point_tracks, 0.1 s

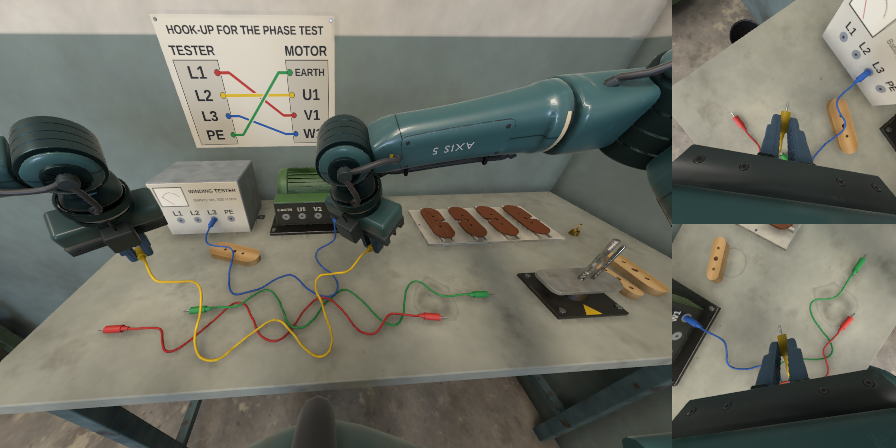R 68 36 415, 29 56 78, 73 40 -56, 11. L -347 48 394, -29 57 77, 72 -40 57, 11. Base. Head -4 35. Camera 392, 0 -81 -58
0: (358.6, 200.8, 0.322)
1: (365.1, 238.5, 0.423)
2: (379.0, 246.1, 0.406)
10: (103.8, 208.1, 0.302)
11: (148.5, 246.1, 0.403)
12: (126.9, 254.4, 0.385)
base: (0.000, 0.000, 0.000)
head: (-0.069, 0.619)

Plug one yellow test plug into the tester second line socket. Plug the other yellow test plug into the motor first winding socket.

0: (336.5, 195.2, 0.338)
1: (346.0, 232.4, 0.440)
2: (354.9, 235.9, 0.432)
10: (110.9, 200.5, 0.321)
11: (153.2, 238.2, 0.423)
12: (140.2, 242.2, 0.413)
